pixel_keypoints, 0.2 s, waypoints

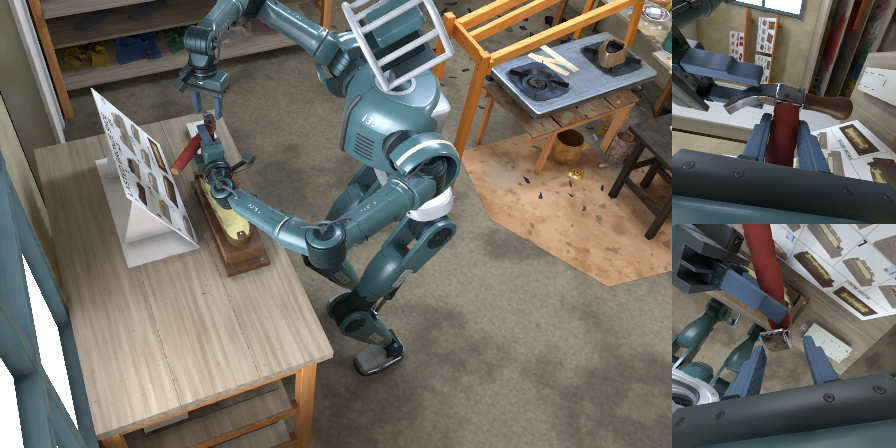R -325 -287 1730, -5 66 75, -94 -29 19, 46. L -342 -228 1739, -39 -75 54, -12 62 78, 31. Base. Camera 1476, 7 -64 -77

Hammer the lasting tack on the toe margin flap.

R371282508386344508363333508 L380415500366369493366361506 B500500500
